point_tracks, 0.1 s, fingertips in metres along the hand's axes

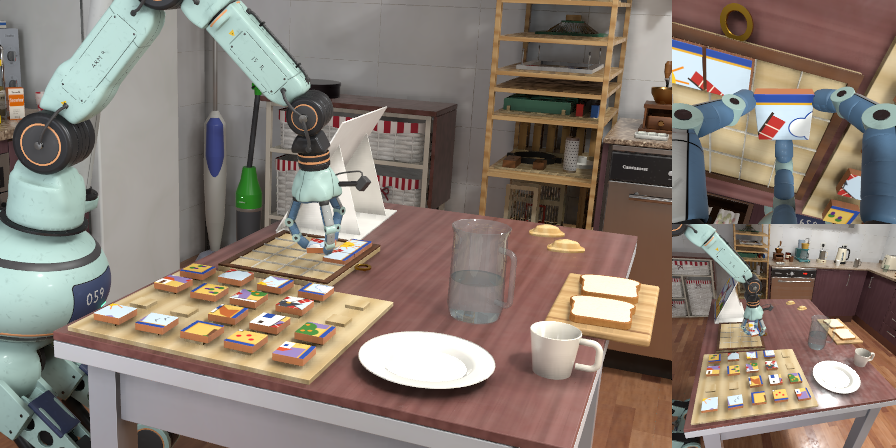R -29 33 1628, 7 94 34, -64 31 -71, 51, tips 0 -35 146, 31 17 146, -27 15 145. Base. Camera 527, 4 -96 -26
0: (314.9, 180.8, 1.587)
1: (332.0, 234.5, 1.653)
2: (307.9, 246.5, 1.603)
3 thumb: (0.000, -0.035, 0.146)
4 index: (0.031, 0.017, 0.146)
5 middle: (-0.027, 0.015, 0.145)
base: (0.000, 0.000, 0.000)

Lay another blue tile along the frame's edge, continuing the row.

0: (320.8, 185.7, 1.598)
1: (338.5, 239.8, 1.657)
2: (316.2, 249.0, 1.624)
3 thumb: (0.000, -0.028, 0.145)
4 index: (0.024, 0.010, 0.144)
5 middle: (-0.022, 0.013, 0.144)
